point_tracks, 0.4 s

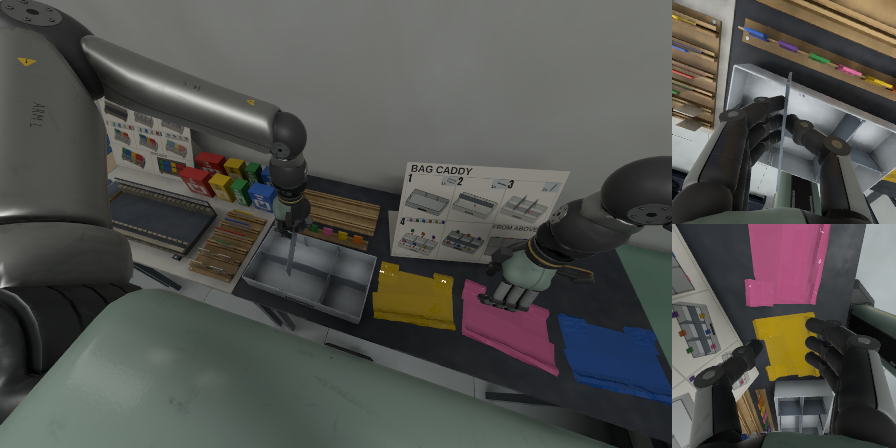R 355 137 504, 0 58 81, -30 78 -55, 50, tips 0 -35 145, 23 33 146, 0 33 146, -23 33 146. L -120 12 644, -11 52 85, 99 10 7, 0, tips 0 9 144, 23 -6 146, 0 -6 146, -23 -6 146. Base. Head 17 54. Camera 1423, 0 -58 -82
0: (530.3, 260.2, 0.407)
1: (491.2, 270.2, 0.524)
2: (494.1, 298.9, 0.485)
3: (0.000, -0.035, 0.145)
4: (0.023, 0.033, 0.146)
5: (0.000, 0.033, 0.146)
6: (-0.023, 0.033, 0.146)
10: (290.8, 202.3, 0.543)
11: (296.8, 227.6, 0.645)
12: (289.9, 227.0, 0.644)
13: (0.000, 0.009, 0.144)
14: (0.023, -0.006, 0.146)
15: (0.000, -0.006, 0.146)
16: (-0.023, -0.006, 0.146)
base: (0.000, 0.000, 0.000)
head: (0.299, 0.951)

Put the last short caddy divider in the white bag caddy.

0: (530.2, 260.2, 0.407)
1: (491.2, 270.1, 0.524)
2: (494.0, 299.0, 0.485)
3: (0.000, -0.035, 0.144)
4: (0.023, 0.033, 0.147)
5: (0.000, 0.033, 0.147)
6: (-0.023, 0.033, 0.147)
10: (291.1, 214.5, 0.526)
11: (297.6, 238.3, 0.629)
12: (290.9, 236.1, 0.630)
13: (0.000, -0.014, 0.131)
14: (0.023, 0.008, 0.140)
15: (0.000, 0.007, 0.140)
16: (-0.023, 0.006, 0.140)
head: (0.296, 0.953)
